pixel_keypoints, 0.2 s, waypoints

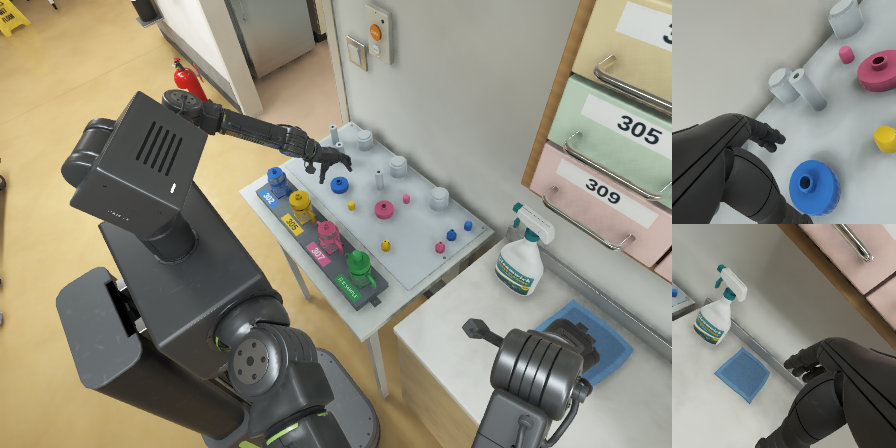R 293 187 583, 14 58 80, 79 -56 26, 81, tips 13 -10 103, 18 89 104, 3 90 105, -11 90 102, -24 88 86. L -2 -154 1280, 14 59 80, -88 45 -18, 81, tips 13 9 104, 20 -89 104, 5 -89 105, -8 -34 56, -18 -33 50. Base. Camera 1009, -15 -58 -80

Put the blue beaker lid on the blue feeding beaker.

R731647500 L496388515488441512513417517t500500500i500500500r500500500l500500500 B500500500
